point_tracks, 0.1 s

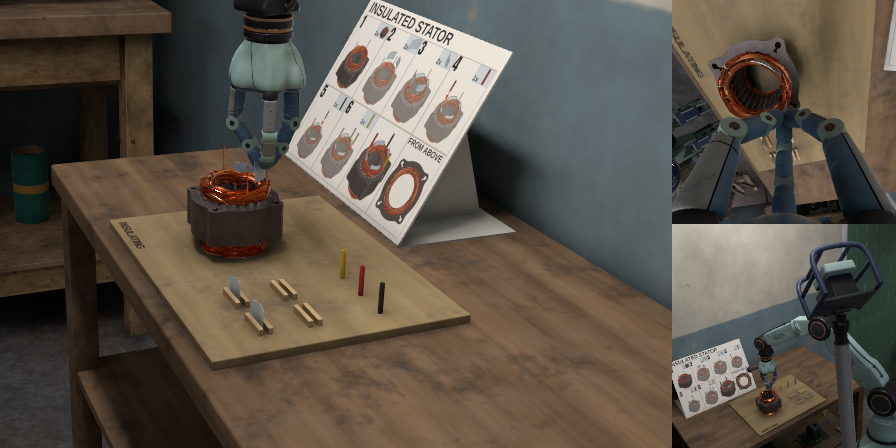R -89 -85 1302, -5 93 37, 94 17 -30, 0, tips 0 -9 147, 6 3 146, -6 4 146. Base. Camera 1349, 5 -93 -37
0: (266.9, 61.6, 1.258)
1: (256.9, 154.3, 1.305)
2: (271.5, 156.8, 1.299)
3: (0.000, -0.009, 0.147)
4: (0.006, 0.003, 0.146)
5: (-0.006, 0.004, 0.146)
base: (0.000, 0.000, 0.000)

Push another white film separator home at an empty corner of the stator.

0: (266.9, 63.4, 1.258)
1: (257.0, 156.1, 1.305)
2: (271.5, 158.5, 1.299)
3: (0.000, -0.003, 0.143)
4: (-0.001, -0.001, 0.141)
5: (0.001, 0.000, 0.142)
